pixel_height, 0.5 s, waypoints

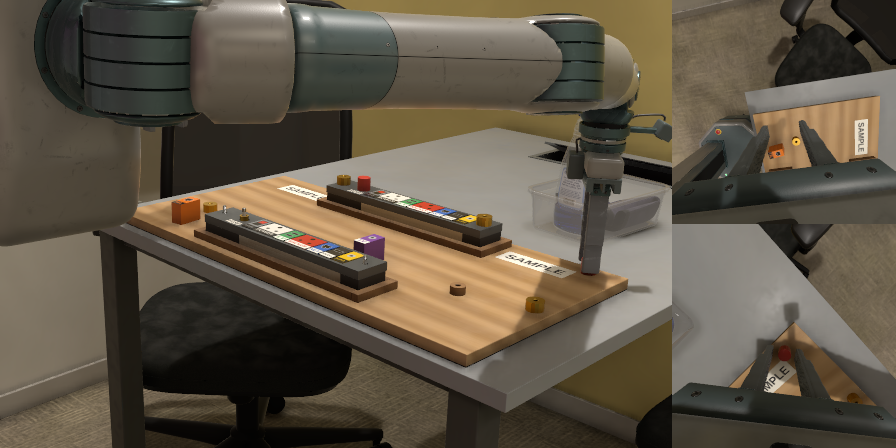R 382 456 1284, 0 100 0, -16 0 -99, 40. L -292 332 1604, 0 100 0, 72 0 70, 56. Camera 497, 1 30 95, 100 -2 0

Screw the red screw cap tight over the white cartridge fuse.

R588260037500500500476 L164121165500500500500
